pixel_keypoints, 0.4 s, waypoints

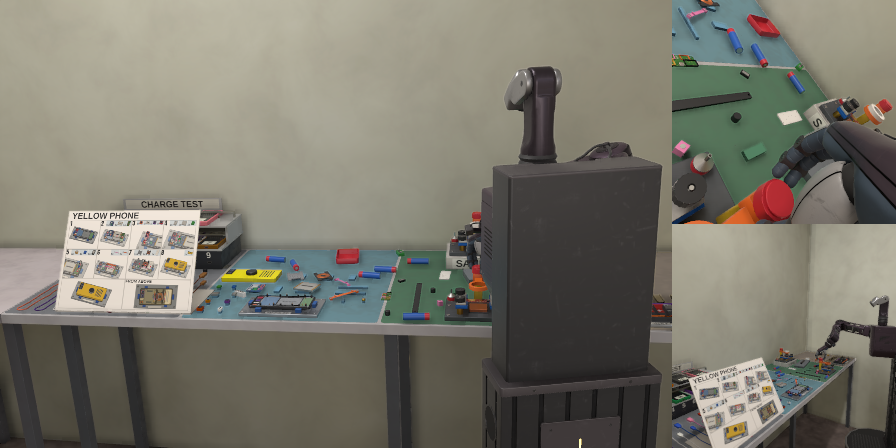R 357 109 1707, 6 96 27, -23 -25 94, 35, tips 12 16 104, 20 63 105, 5 63 105, -8 33 55, -17 33 50. Base. Camera 669, -5 -96 -26

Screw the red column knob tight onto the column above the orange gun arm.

R640495501648568499633558502t500500500i500500500m500501501r500500500l500500500 B500500500
